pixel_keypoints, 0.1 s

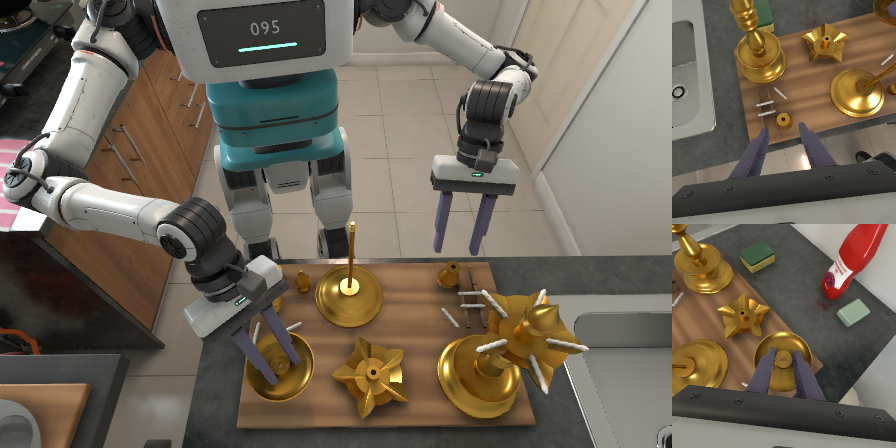R -85 216 563, 34 81 48, -74 54 -40, 32. L 224 40 684, -3 87 50, -99 -8 6, 55. Base. Camera 675, -1 -59 -81

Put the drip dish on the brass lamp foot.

R416585454458667449447682470 L632443500 B500500500
